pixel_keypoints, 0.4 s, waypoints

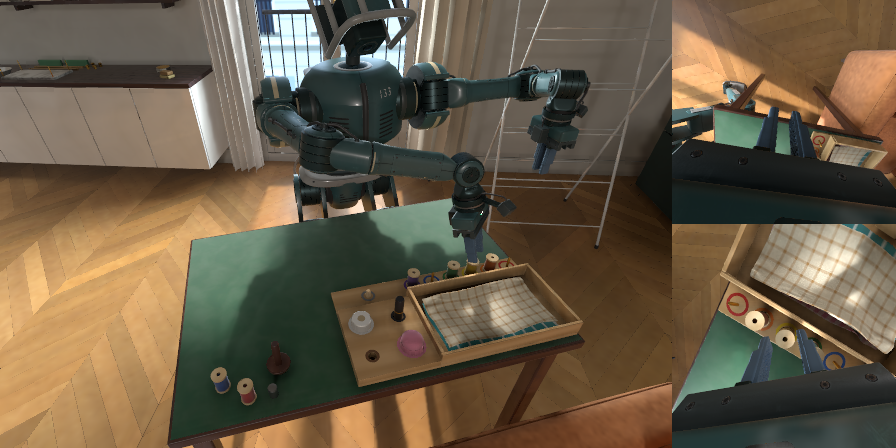R 324 65 868, 27 85 45, -55 52 -65, 34. L 529 -148 965, 4 80 60, 23 58 -78, 16. Base. Camera 666, -3 -80 -61

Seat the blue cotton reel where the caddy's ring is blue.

R629461475639521476631540475 B500500500
